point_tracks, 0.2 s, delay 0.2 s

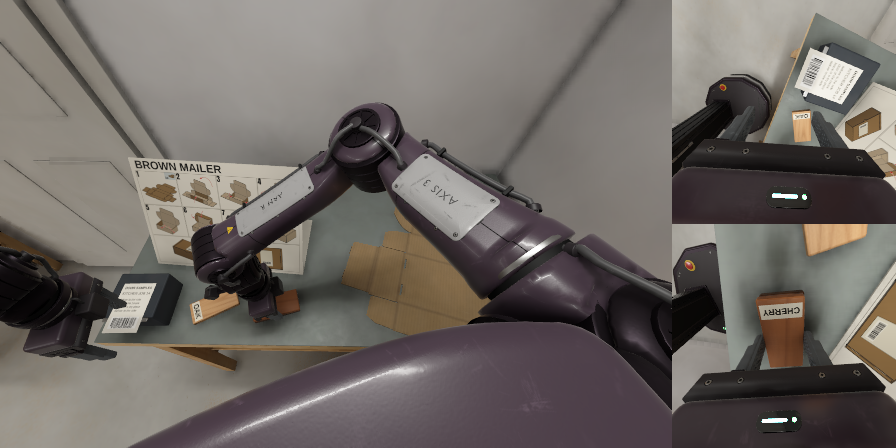R -152 200 645, 13 55 83, -27 -78 56, 55. L -414 192 473, 0 58 81, -27 -78 56, 82. Base. Head -20 54. Camera 673, 0 -58 -81
0: (256.1, 286.3, 0.546)
1: (276.7, 317.3, 0.624)
2: (272.6, 288.8, 0.666)
10: (53.0, 306.5, 0.376)
11: (116.8, 300.7, 0.502)
12: (104.4, 356.8, 0.445)
base: (0.000, 0.000, 0.000)
head: (-0.351, 0.948)

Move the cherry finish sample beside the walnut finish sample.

0: (255.9, 286.3, 0.547)
1: (277.1, 321.6, 0.619)
2: (272.0, 285.3, 0.673)
10: (52.7, 306.9, 0.375)
11: (116.7, 301.0, 0.502)
12: (104.2, 357.1, 0.444)
